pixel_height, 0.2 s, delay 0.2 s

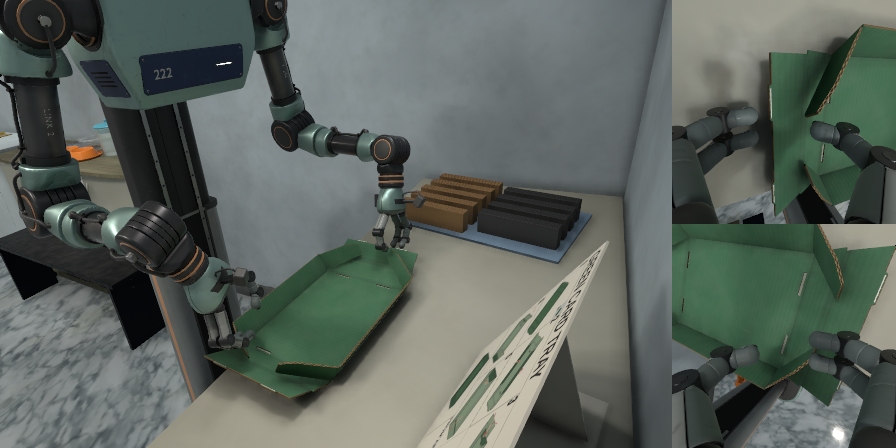R -184 447 580, 41 88 23, -21 34 -92, 44, tips 0 -31 130, 12 30 131, -12 30 131. L 86 498 882, -7 94 -33, -56 -31 -77, 46, tips 0 32 130, 12 -31 131, -12 -31 130. Base. Camera 547, -4 43 90, 100 9 0

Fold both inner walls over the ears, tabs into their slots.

R253343087506529518502t500499500i500501500m500500500 L390249048500500500499t500500500i500500500m500500500
